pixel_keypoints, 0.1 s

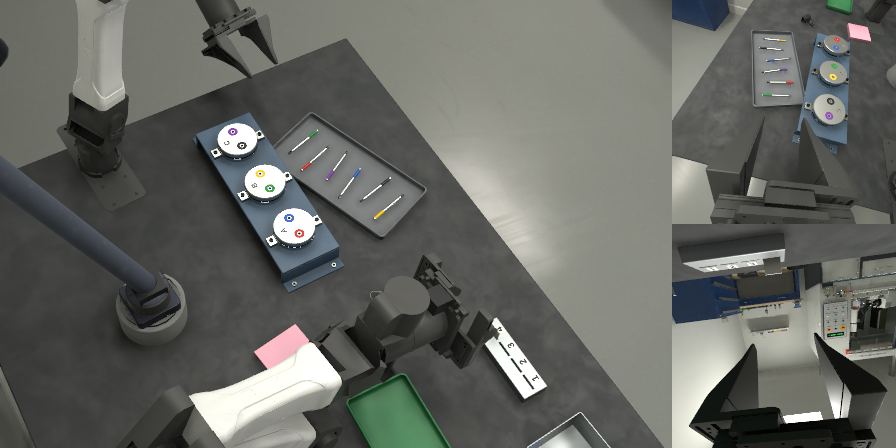R 187 124 1333, 79 -29 53, -57 -66 48, 75. L -122 -258 1574, 47 86 20, -79 51 -33, 47. Camera 1306, 5 -54 -84

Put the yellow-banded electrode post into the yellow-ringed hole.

L404167491415284496452260494
